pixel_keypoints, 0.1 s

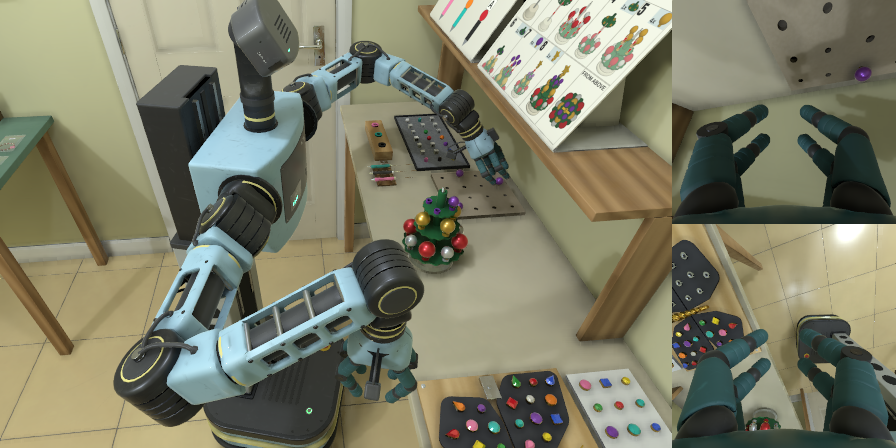R 58 228 647, 0 76 65, -98 -12 14, 32, tips 19 -24 131, 19 24 131, -19 23 131, -19 -24 131. L 439 -139 1200, 61 70 36, 25 -61 75, 32, tips 19 24 131, 19 -24 131, -19 -24 131, -19 24 131. Base. Camera 1601, 0 -76 -65

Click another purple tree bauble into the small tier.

R544658500555736500523727499t500501500i500500500m500500500r500500500 L648369555665411556667424563t500500500i500499500m500500500r500500500 B500500500
